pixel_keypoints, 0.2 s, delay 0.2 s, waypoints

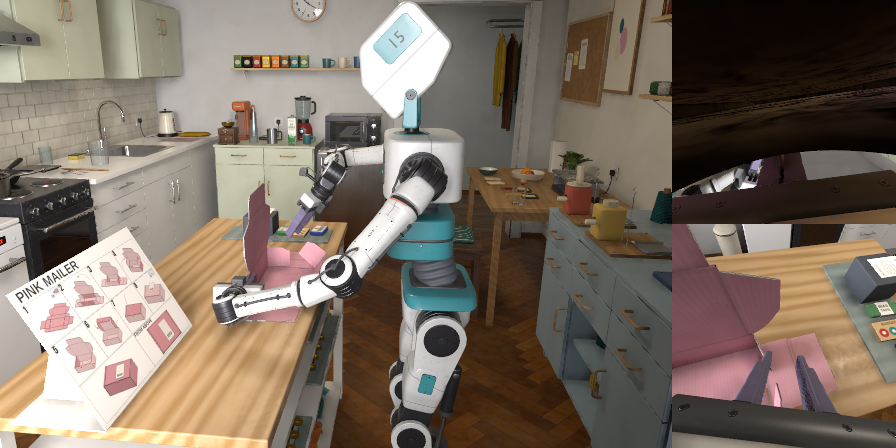R -142 24 1798, -53 72 46, 47 -20 86, 40. L -247 159 1572, 8 -19 98, -100 -2 8, 2. Base. Camera 640, 0 -96 -28

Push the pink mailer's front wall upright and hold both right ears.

R485496503455530487458522490 L405599499413579499418580500 B500500500
